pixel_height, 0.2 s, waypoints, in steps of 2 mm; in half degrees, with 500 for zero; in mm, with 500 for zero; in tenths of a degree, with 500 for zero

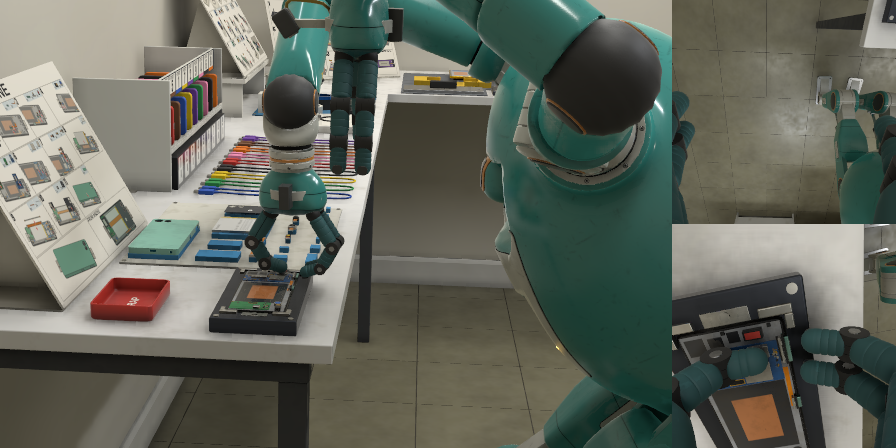R -46 464 1442, 4 100 0, 98 -4 -21, 21, tips 0 -19 129, 12 19 131, -12 18 131. L 24 213 1088, 0 100 0, 9 0 100, 126, tips 0 75 145, 12 -74 147, -12 -74 147. Base. Camera 1251, 1 26 96, 100 -2 0

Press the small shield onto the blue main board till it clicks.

R294280389500500500501t500499500i500501500m500500500 L355142519 B500500500
